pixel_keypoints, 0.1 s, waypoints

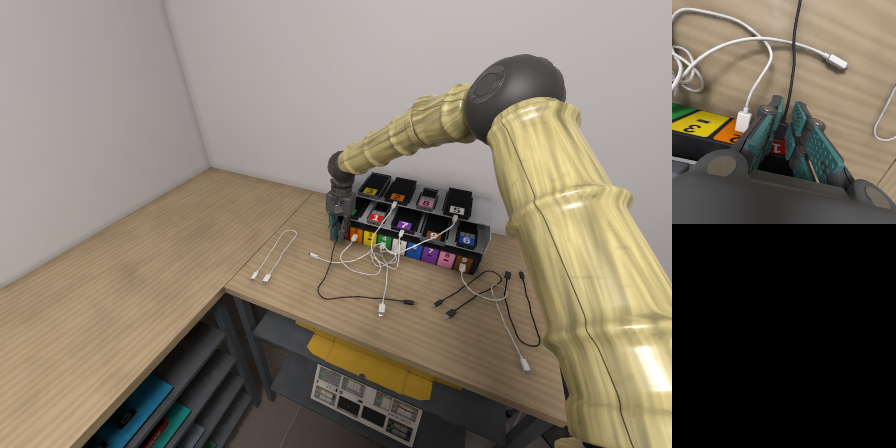R 10 31 944, -4 85 53, -92 -25 31, 15. Base. Head 1 38. Camera 649, 0 -79 -61

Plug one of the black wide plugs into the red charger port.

R505463504506512507500510503 B500500500
